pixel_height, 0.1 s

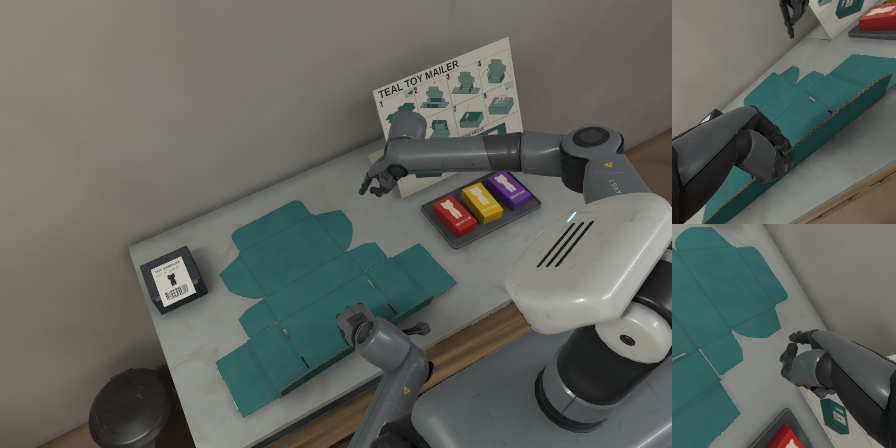R 71 943 801, 30 93 -19, -71 35 61, 0, tips 34 82 88, 32 131 109, 6 40 64, -13 37 59. L -11 1000 468, 0 100 1, 46 1 -89, 0, tips 17 -38 123, 24 -52 125, 6 -52 124, -13 -49 121. Base. Camera 1074, -5 79 61, 100 7 0

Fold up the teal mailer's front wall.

R391197131t500500500i500501499m500500500r500500500 L362338065500500499500t504474489i499516493m500507496r500505498 B500500500
